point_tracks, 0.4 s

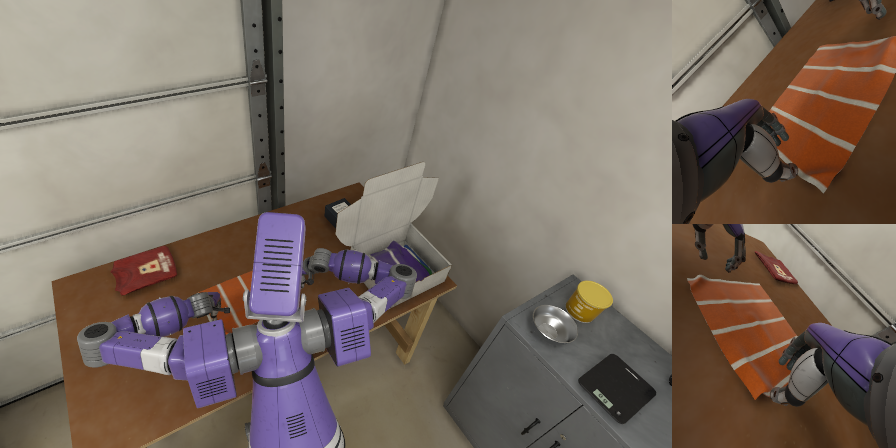R -165 239 1589, -8 71 70, -89 -37 27, 38, tips 15 20 124, 21 73 126, 4 73 125, -13 74 122. L -447 336 1487, -7 75 66, 10 67 -74, 38, tips 15 -20 124, 21 -74 125, 3 -74 125, -13 -74 122. Base. Camera 1390, 8 -71 -70
0: (293.7, 263.9, 1.504)
1: (299.9, 286.0, 1.581)
2: (287.4, 280.0, 1.597)
3: (0.015, 0.020, 0.124)
4: (0.021, 0.073, 0.126)
5: (0.004, 0.073, 0.125)
6: (-0.013, 0.074, 0.122)
10: (211.1, 292.8, 1.408)
11: (214.3, 319.7, 1.466)
12: (216.2, 306.7, 1.509)
13: (0.015, -0.020, 0.124)
14: (0.021, -0.074, 0.125)
15: (0.003, -0.074, 0.125)
16: (-0.013, -0.074, 0.122)
base: (0.000, 0.000, 0.000)

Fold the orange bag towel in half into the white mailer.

0: (290.9, 259.7, 1.471)
1: (298.5, 282.1, 1.549)
2: (283.3, 276.7, 1.562)
3: (0.015, 0.016, 0.124)
4: (0.021, 0.077, 0.126)
5: (0.004, 0.077, 0.125)
6: (-0.013, 0.078, 0.122)
10: (209.6, 276.5, 1.401)
11: (211.5, 304.4, 1.458)
12: (216.7, 289.9, 1.507)
13: (0.015, -0.016, 0.124)
14: (0.021, -0.077, 0.125)
15: (0.004, -0.077, 0.125)
16: (-0.013, -0.077, 0.122)
